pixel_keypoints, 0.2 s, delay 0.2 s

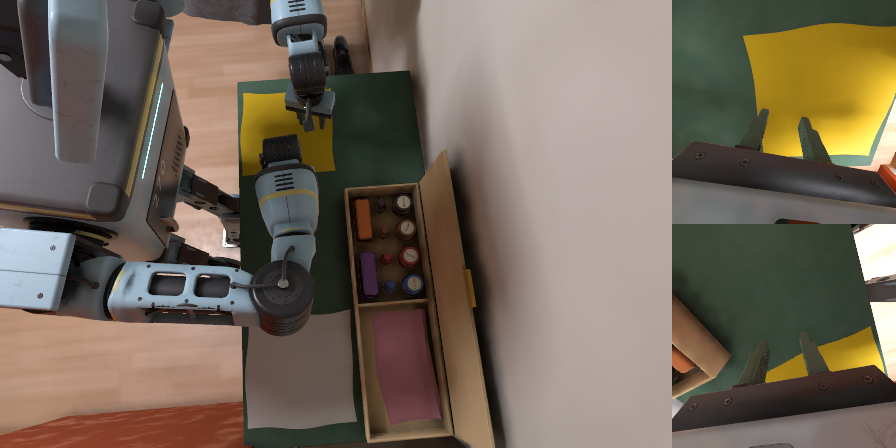R -106 -83 1024, 0 27 96, -98 -21 6, 42. L -61 -264 1073, 0 27 96, -98 -21 6, 42. Base. Camera 1039, 0 -27 -96

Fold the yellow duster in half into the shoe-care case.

B500500524
